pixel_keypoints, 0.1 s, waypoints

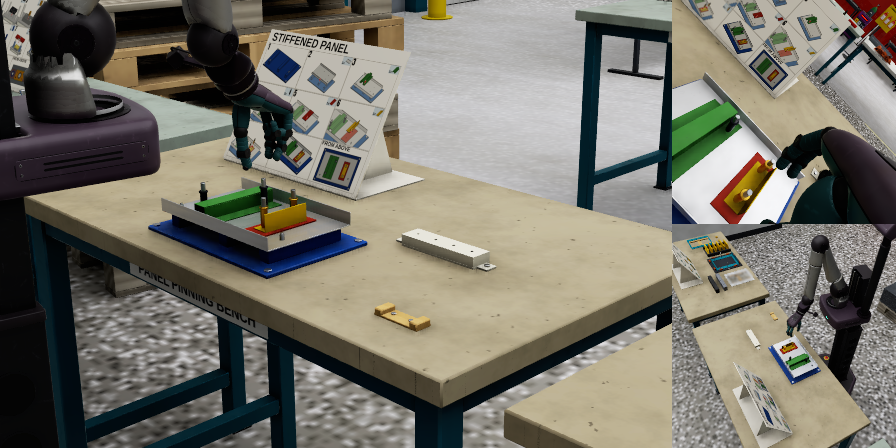R -123 -109 1810, 3 94 33, 57 -28 77, 51, tips 15 15 124, 24 81 126, 6 80 125, -10 40 66, -22 40 59. Camera 653, -2 -95 -32

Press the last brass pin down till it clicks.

R419254493404374487440355498t500487500i500511500m500512500r500500500l500500500
